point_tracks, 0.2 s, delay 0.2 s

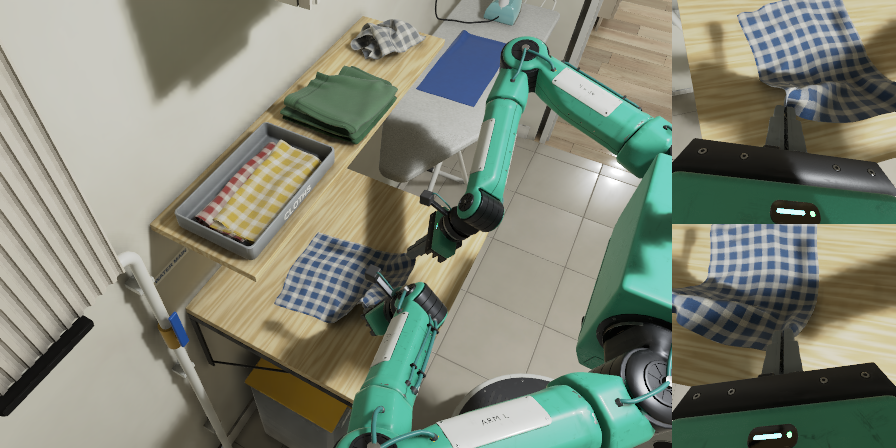R 177 64 1243, -55 44 71, 22 -75 63, 2. L 75 185 1143, -36 18 92, 78 -48 40, 2. Base. Camera 1110, -1 -64 -77
0: (448.9, 228.3, 1.158)
1: (411.7, 254.5, 1.236)
2: (412.9, 247.1, 1.250)
10: (396.7, 308.8, 1.033)
11: (374.1, 307.8, 1.148)
12: (366.4, 313.4, 1.139)
base: (0.000, 0.000, 0.000)

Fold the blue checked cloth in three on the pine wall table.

0: (455.5, 243.0, 1.170)
1: (419.3, 267.9, 1.251)
2: (420.4, 261.0, 1.263)
10: (403.9, 323.4, 1.049)
11: (381.7, 322.4, 1.163)
12: (374.6, 327.5, 1.155)
